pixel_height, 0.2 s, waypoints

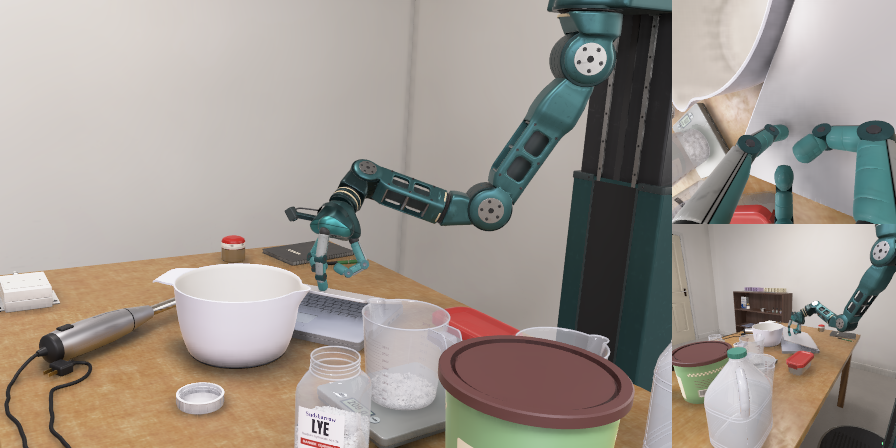R -7 414 1295, -16 92 -37, 48 40 78, 11, tips 0 -3 154, 17 10 112, -17 10 112. Camera 514, 1 22 97, 100 -4 0

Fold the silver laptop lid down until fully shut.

R321298070502504499501t500499500i500500500m500500500
